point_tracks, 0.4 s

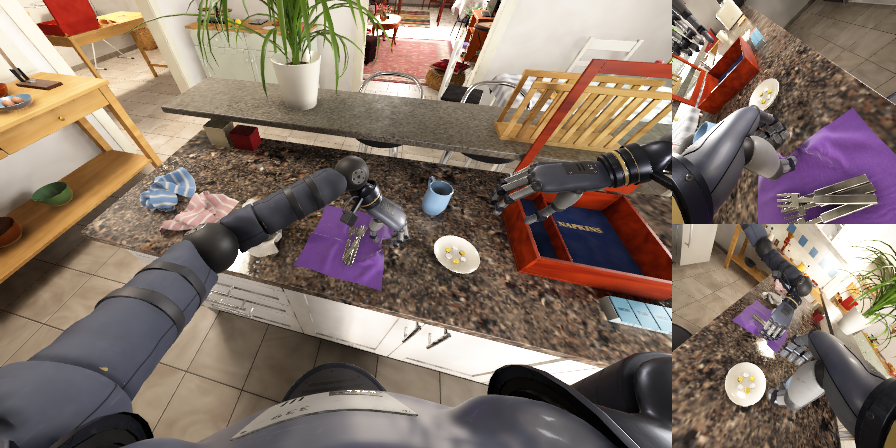R 371 -22 466, -19 57 80, -94 -33 1, 55, tips 15 11 124, 21 82 125, 4 82 125, -13 82 122, -28 84 109. L 131 45 605, 0 62 79, -96 -21 16, 30, tips 15 -24 124, 21 -69 125, 4 -70 125, -13 -70 122, -27 -71 109. Base. Head -6 52. Camera 545, 0 -62 -78
0: (574.3, 168.6, 0.369)
1: (530.8, 218.5, 0.465)
2: (496.5, 206.5, 0.466)
3: (0.015, 0.011, 0.124)
4: (0.021, 0.082, 0.125)
5: (0.004, 0.082, 0.125)
6: (-0.013, 0.082, 0.122)
7: (-0.028, 0.084, 0.109)
10: (392.1, 210.4, 0.510)
11: (374.1, 237.7, 0.609)
12: (392.7, 241.7, 0.601)
13: (0.015, -0.024, 0.124)
14: (0.021, -0.069, 0.125)
15: (0.004, -0.070, 0.125)
16: (-0.013, -0.070, 0.122)
17: (-0.027, -0.071, 0.109)
base: (0.000, 0.000, 0.000)
head: (-0.099, 0.902)

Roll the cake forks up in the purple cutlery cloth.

0: (574.2, 168.5, 0.369)
1: (530.8, 218.4, 0.465)
2: (496.5, 206.4, 0.466)
10: (390.9, 187.1, 0.514)
11: (373.1, 218.1, 0.612)
12: (391.5, 222.0, 0.604)
13: (0.015, -0.025, 0.124)
14: (0.021, -0.070, 0.125)
16: (-0.013, -0.069, 0.121)
17: (-0.028, -0.071, 0.109)
